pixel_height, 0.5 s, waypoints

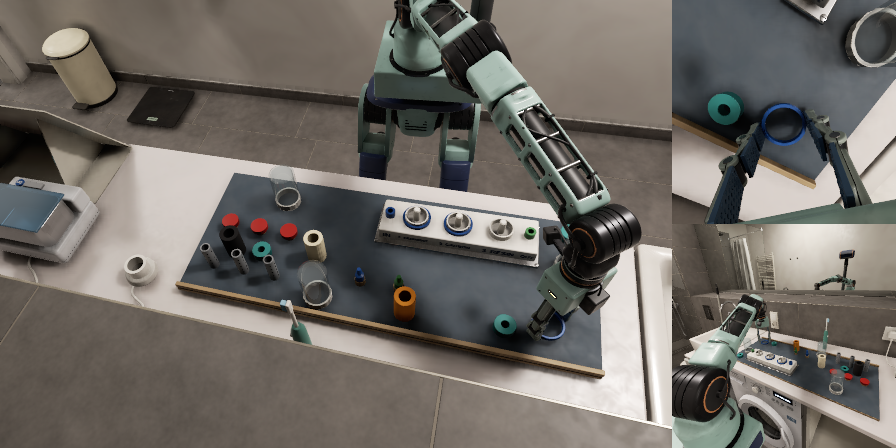R 311 870 379, 0 100 -1, 87 0 50, 58. Base. Camera 914, -8 81 58, 100 9 0

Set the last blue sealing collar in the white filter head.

R517229119500500500495 B500500500
